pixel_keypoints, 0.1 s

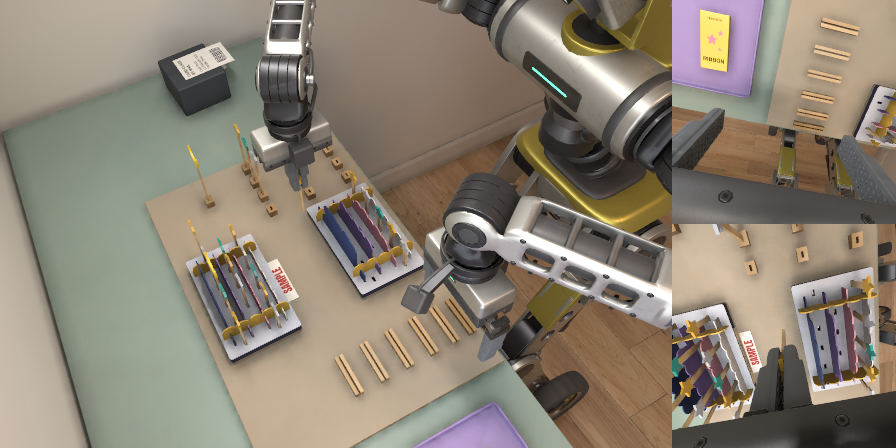R -60 -69 993, 6 60 80, 88 -40 24, 3. L 155 112 778, 5 60 80, -46 -70 55, 110. Base. Camera 920, -6 -60 -80

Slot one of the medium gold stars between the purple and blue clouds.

R479371466480456469491449468 L632553500 B500500500
